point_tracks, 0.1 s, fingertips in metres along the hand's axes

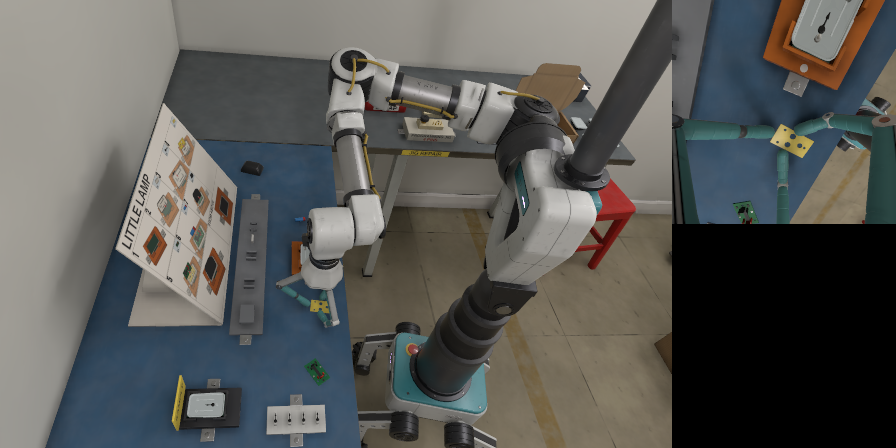R -47 202 1006, -12 66 74, 99 13 5, 31, tips 0 -20 166, 20 10 167, -20 10 167. Base. Camera 864, 12 -66 -74
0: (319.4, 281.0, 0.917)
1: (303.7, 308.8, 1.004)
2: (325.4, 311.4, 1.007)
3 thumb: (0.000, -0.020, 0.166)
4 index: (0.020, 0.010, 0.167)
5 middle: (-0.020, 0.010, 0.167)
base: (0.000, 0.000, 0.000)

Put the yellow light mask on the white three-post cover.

0: (319.4, 279.9, 0.913)
1: (307.0, 308.3, 1.002)
2: (322.3, 310.0, 1.003)
4 index: (0.016, 0.009, 0.166)
5 middle: (-0.016, 0.009, 0.166)
